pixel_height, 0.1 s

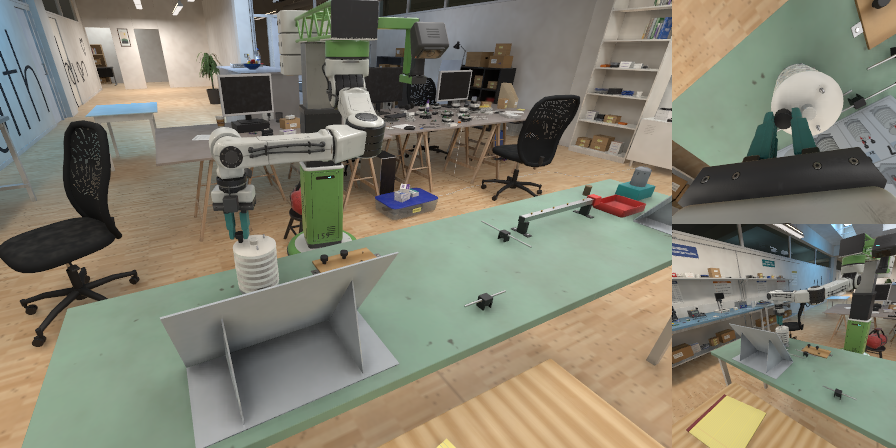R -247 420 774, 0 100 -1, 100 0 4, 23. Base. Camera 616, 0 45 89, 100 0 0

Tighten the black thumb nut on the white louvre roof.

R239232195500555500477 B500500500
